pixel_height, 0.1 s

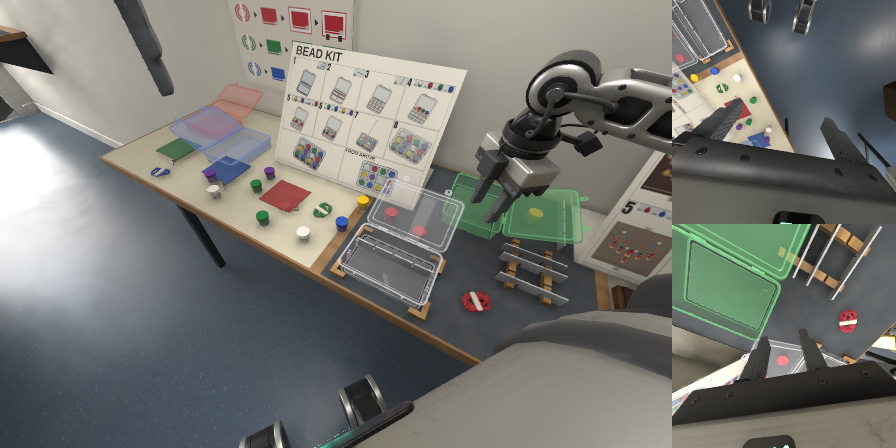R 274 323 327, 0 100 0, 15 0 -99, 40. L -210 81 219, 0 100 0, -92 0 -39, 110. Base. Head -23 49. Camera 434, 0 75 66, 100 0 0

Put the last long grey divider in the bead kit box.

R489204110500518500500 L080088353 B500500500
